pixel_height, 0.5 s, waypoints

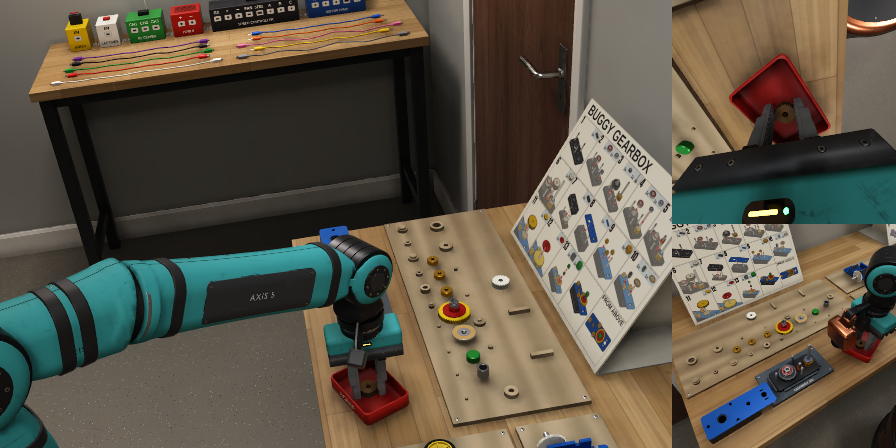R -41 910 980, 1 100 0, -99 1 -14, 28. Camera 928, -5 53 85, 99 10 0

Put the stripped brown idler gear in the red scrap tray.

R368387018500500500515
